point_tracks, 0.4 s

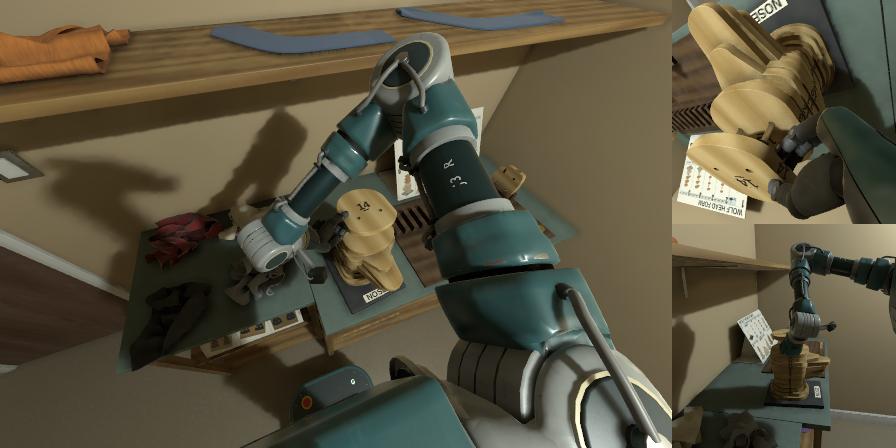R 21 -10 548, 67 -60 44, 0 60 80, 11, tips 14 33 124, 23 58 125, 6 58 125, -10 43 56, -22 42 51. Base. Head -20 53. Camera 720, 0 -60 -80
0: (307.9, 250.7, 0.495)
1: (343.6, 214.8, 0.535)
2: (343.3, 222.5, 0.560)
3: (0.014, 0.033, 0.124)
4: (0.023, 0.058, 0.125)
5: (0.006, 0.058, 0.125)
6: (-0.010, 0.043, 0.056)
7: (-0.022, 0.042, 0.051)
base: (0.000, 0.000, 0.000)
head: (-0.351, 0.930)

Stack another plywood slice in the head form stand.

0: (308.5, 253.3, 0.502)
1: (343.7, 219.2, 0.547)
2: (343.3, 224.0, 0.563)
3: (0.015, 0.050, 0.118)
4: (0.022, 0.049, 0.122)
5: (0.006, 0.050, 0.121)
7: (-0.021, 0.041, 0.051)
head: (-0.350, 0.929)
